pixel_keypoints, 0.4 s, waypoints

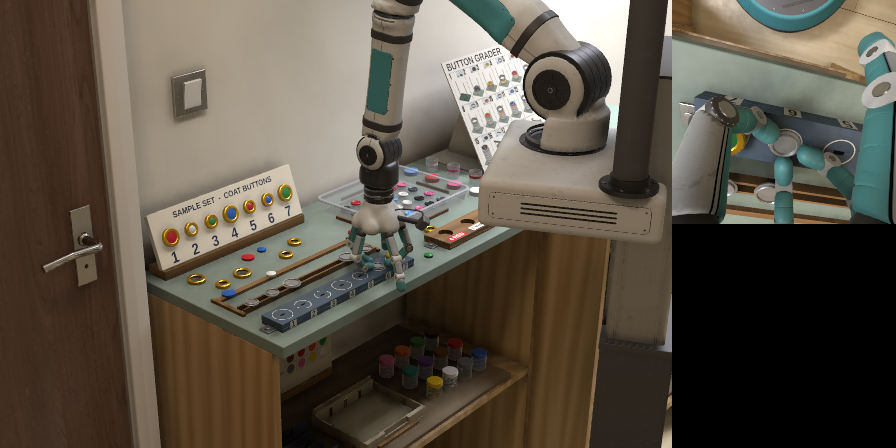R 85 87 2141, 0 92 40, -99 5 -10, 24, tips 0 -20 133, 96 -31 141, 12 17 133, -12 16 132, -96 -31 141. Base. Camera 955, -1 -92 -40

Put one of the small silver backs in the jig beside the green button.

R538473498550553498525555498t500495500i507497496m502502500r498504500l493498495 B500500500
